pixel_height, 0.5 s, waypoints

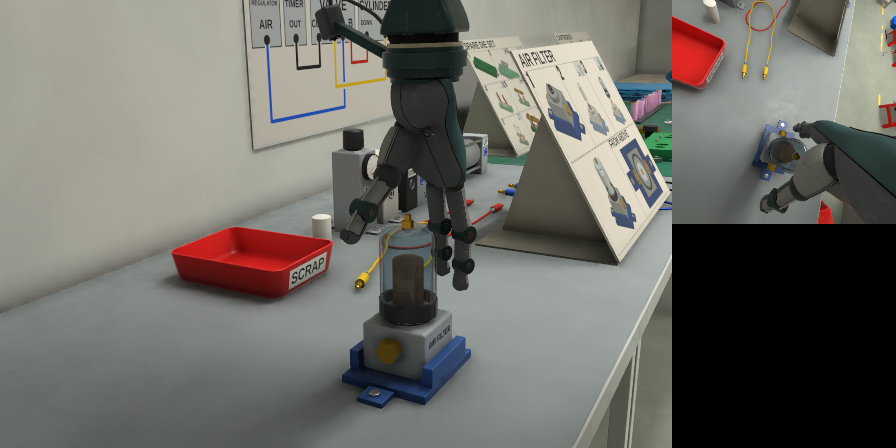R 32 171 546, -50 80 -34, 66 60 45, 96, tips 12 13 127, 25 135 106, 4 142 112. Camera 297, -1 27 96, 100 3 0

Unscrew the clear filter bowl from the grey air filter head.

R372234126500595500500t500499500m499500499
